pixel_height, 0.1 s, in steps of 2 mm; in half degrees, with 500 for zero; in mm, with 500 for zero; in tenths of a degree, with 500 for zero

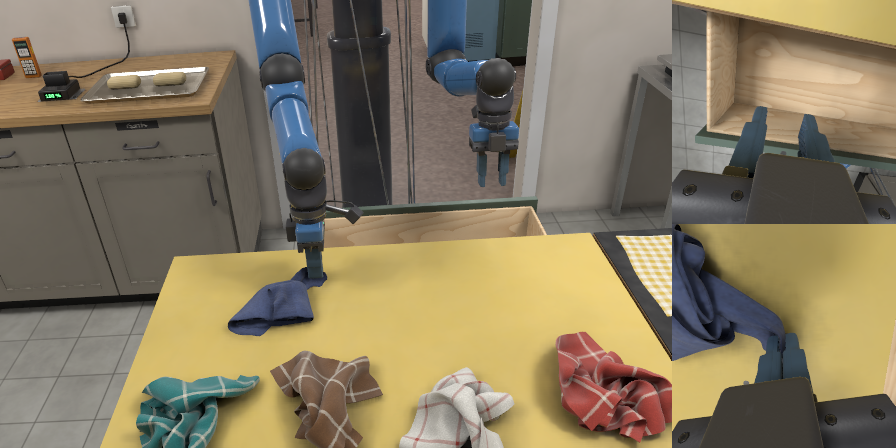R -93 723 963, 0 100 -3, 0 3 100, 6. L 296 657 1167, 0 99 -13, -100 0 1, 34. Base. Camera 1547, -4 54 84, 100 7 0

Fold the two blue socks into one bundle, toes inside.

R315265412503500500494 L491177445500500500500 B500500500
